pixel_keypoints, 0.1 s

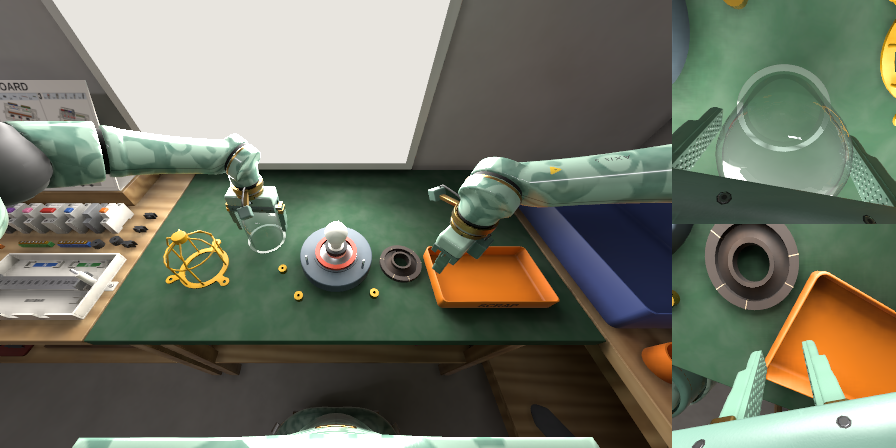R 238 82 492, 1 65 76, 76 -50 41, 35. L -201 3 613, -1 66 75, -100 -4 3, 110. Base. Head 0 49. Camera 525, 0 -66 -75

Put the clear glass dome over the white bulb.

R630502500 L414450498404499498448502499 B500500500
